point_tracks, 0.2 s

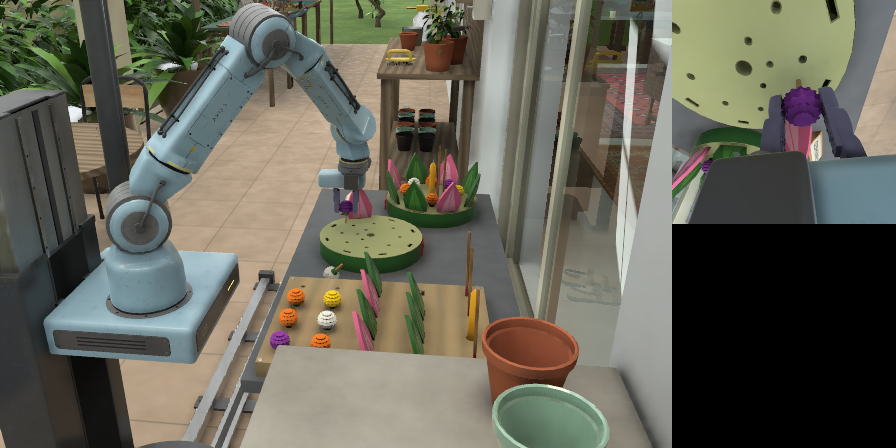R 39 -38 1483, 1 92 39, -99 -4 12, 31. Base. Camera 629, -1 -92 -40
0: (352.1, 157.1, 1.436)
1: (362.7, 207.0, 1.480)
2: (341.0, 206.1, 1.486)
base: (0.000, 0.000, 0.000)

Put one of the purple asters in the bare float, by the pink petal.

0: (357.8, 156.3, 1.459)
1: (367.7, 205.3, 1.504)
2: (347.3, 204.5, 1.510)
